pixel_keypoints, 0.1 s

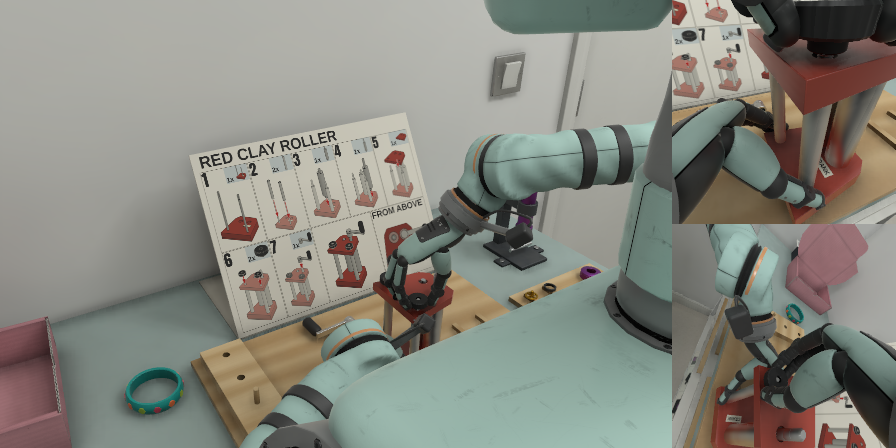R 107 97 772, 2 88 48, -100 5 -6, 19, tips 13 23 105, 18 54 105, 3 54 106. L 89 190 859, 59 48 65, 52 39 -76, 76, tips 15 6 104, 19 -81 107, 5 -84 107. Base. Camera 614, 0 -88 -48

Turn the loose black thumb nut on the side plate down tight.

R585488501589612494571607508t501512497i499492497m500496498 L513651501577722510544674496t492454495i499518502m500517499 B500500500
